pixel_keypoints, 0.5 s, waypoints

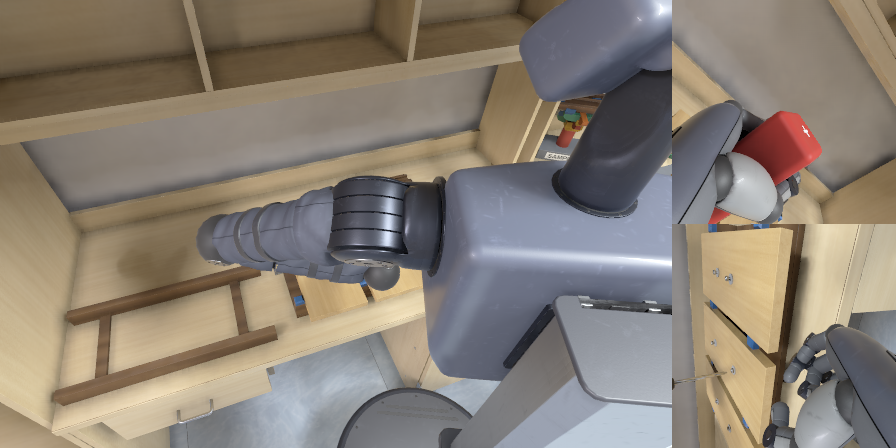R 269 176 897, -91 -38 19, 22 -4 98, 10, tips 18 29 106, 18 65 108, 6 43 74, -10 40 66, -22 39 59. L 155 -65 898, 71 -49 50, 70 52 -49, 0, tips 19 -41 119, 22 -58 123, 4 -54 121, -13 -56 120, -28 -71 109. Base. Camera 1624, 1 -69 -72

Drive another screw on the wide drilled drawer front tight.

R663642500613612504612609496t500500500i500500500m500500500r500500500l501500500 L514444562553419551545410555t502477489i499514495m500500500r500500500l501503500
